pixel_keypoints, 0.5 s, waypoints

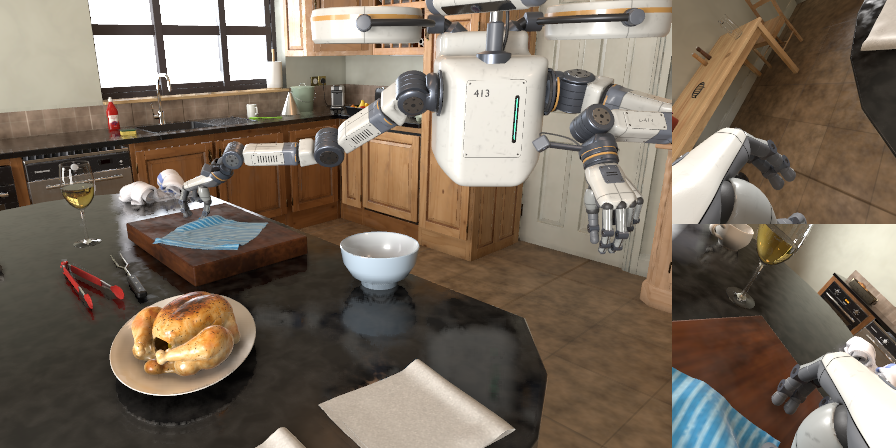R -404 -28 1550, -14 92 35, -92 -26 30, 35, tips 15 19 124, 24 70 126, 6 69 125, -10 40 66, -21 39 60. L 480 32 979, 6 94 33, -3 -33 94, 30, tips 15 -24 124, 24 -70 125, 6 -70 125, -10 -40 66, -21 -39 60. Camera 511, -2 -95 -31

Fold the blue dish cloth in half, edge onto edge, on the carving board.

R366400489371465488359458490t499504501i500500500m500500500r500501500l500500500 L769429500t500500500i500500500m500500500r500500500l501500499
